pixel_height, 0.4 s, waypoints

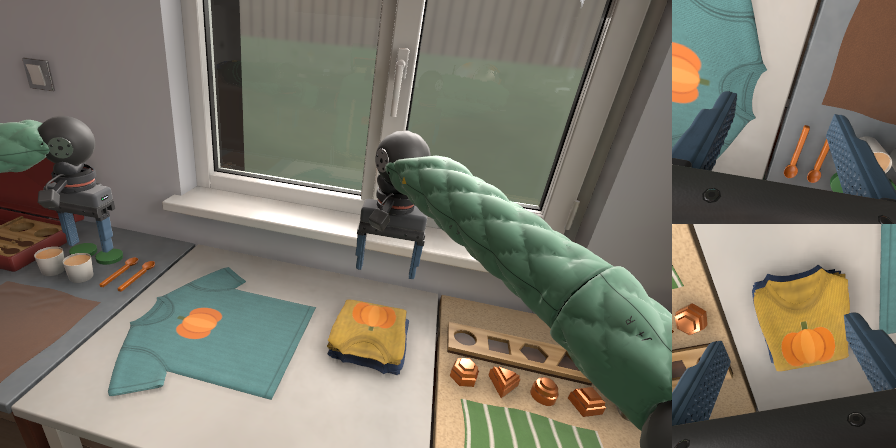R 123 409 637, 0 100 0, -98 0 21, 87. L -468 447 719, 0 100 0, -98 0 21, 69. Base. Camera 686, 3 46 89, 100 -7 0

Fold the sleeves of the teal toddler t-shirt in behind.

R344262236500549500455 L130239207500550500473
